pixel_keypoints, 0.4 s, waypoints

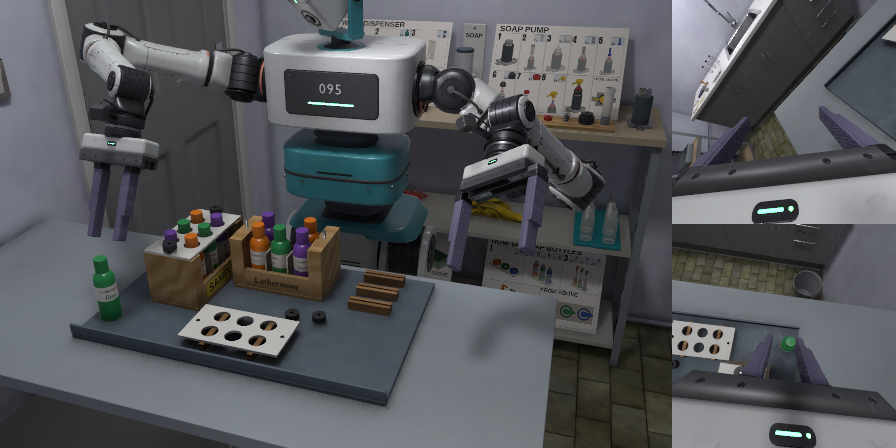R -397 14 1152, -15 99 -2, -94 -13 32, 42. L 228 44 987, -24 87 -44, -60 22 77, 128. Base. Camera 1541, -2 -89 -45

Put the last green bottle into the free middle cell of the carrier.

R274429502275534502248526504 L662442500 B500500500
